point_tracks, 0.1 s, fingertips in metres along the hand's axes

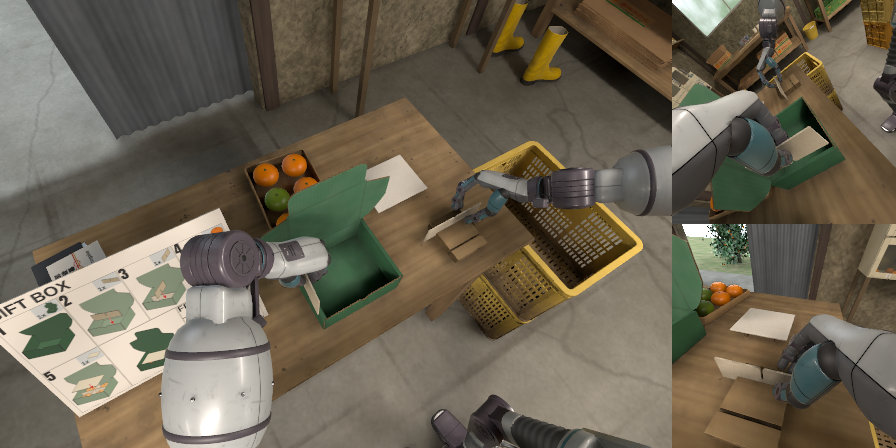R 334 -34 1020, -48 59 65, -49 -79 37, 26, tips 21 35 153, 30 81 154, 6 81 155. L -62 106 779, -4 41 91, -86 45 -24, 0, tips 21 -50 152, 29 -66 154, 6 -70 153. Base. Camera 910, 5 -49 -87
0: (497.9, 179.0, 0.942)
1: (468.9, 216.7, 1.011)
2: (458.2, 203.0, 1.028)
3 thumb: (0.021, 0.035, 0.153)
4 index: (0.030, 0.081, 0.154)
5 middle: (0.006, 0.081, 0.155)
10: (301.6, 256.6, 0.669)
11: (299.6, 278.9, 0.776)
12: (308.4, 274.0, 0.781)
13 thumb: (0.021, -0.050, 0.152)
14 index: (0.029, -0.066, 0.154)
15 middle: (0.006, -0.070, 0.153)
base: (0.000, 0.000, 0.000)

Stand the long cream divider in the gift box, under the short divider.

0: (498.1, 179.1, 0.942)
1: (468.3, 216.0, 1.012)
2: (459.0, 204.0, 1.027)
3 thumb: (0.021, 0.039, 0.153)
4 index: (0.030, 0.078, 0.154)
5 middle: (0.006, 0.078, 0.155)
10: (301.6, 256.7, 0.669)
11: (299.5, 279.0, 0.776)
12: (308.6, 274.0, 0.781)
13 thumb: (0.026, -0.067, 0.146)
14 index: (0.029, -0.052, 0.148)
15 middle: (0.006, -0.067, 0.152)
